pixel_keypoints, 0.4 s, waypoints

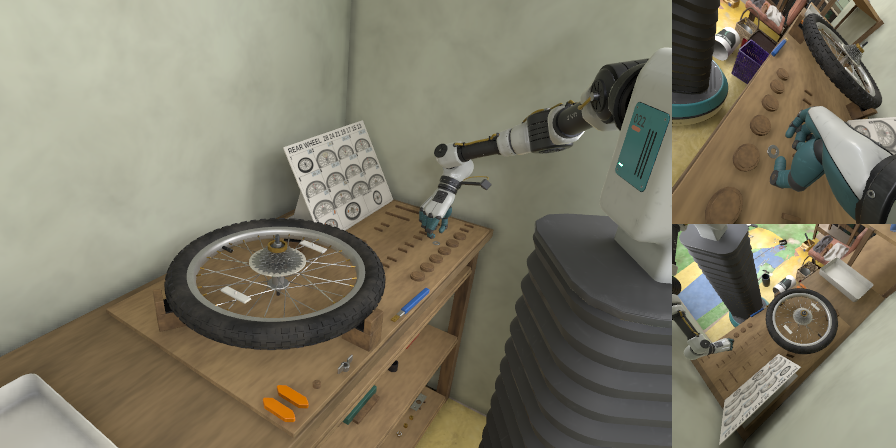R 300 37 1422, -5 89 45, -65 32 -69, 19, tips 17 23 107, 17 71 108, 6 43 74, -10 40 66, -21 39 59. Base. Camera 1477, 4 -89 -45

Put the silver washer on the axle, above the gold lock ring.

R603476510602526512593534508t499500499i500500500m500500500r500500500l500500500 B500500500
